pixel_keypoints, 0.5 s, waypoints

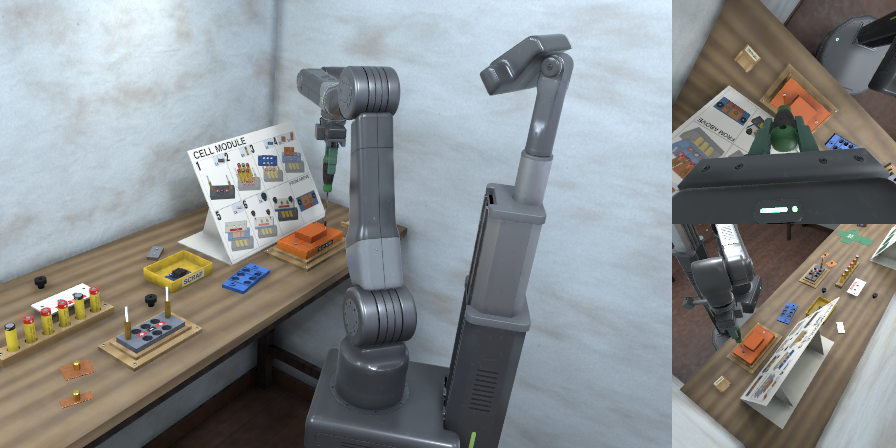R -16 -151 1657, -8 91 41, 19 42 -89, 31. Base. Camera 1587, 8 -91 -41

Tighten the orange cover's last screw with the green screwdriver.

R497353502489415498497423506
